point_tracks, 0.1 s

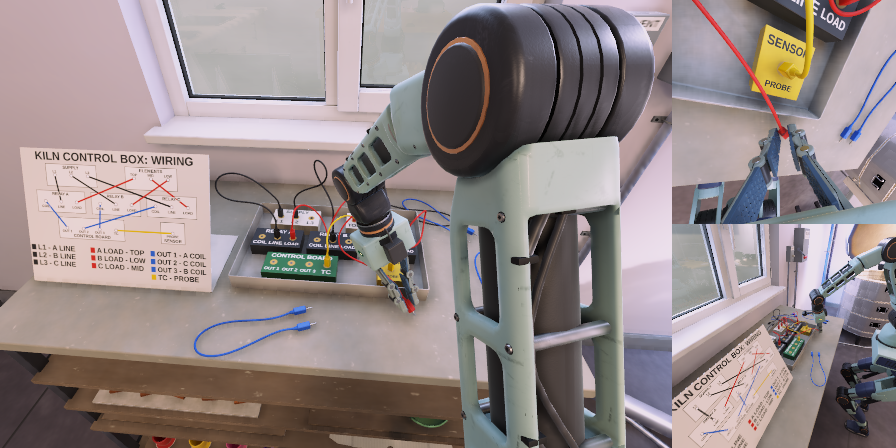R 141 151 670, 38 80 46, 84 -50 19, 15. Base. Camera 589, 0 -77 -63
0: (386.7, 252.3, 0.615)
1: (397.6, 302.0, 0.667)
2: (411.5, 292.6, 0.674)
base: (0.000, 0.000, 0.000)

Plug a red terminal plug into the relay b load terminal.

0: (387.3, 236.0, 0.595)
1: (401.7, 286.6, 0.648)
2: (409.8, 281.1, 0.652)
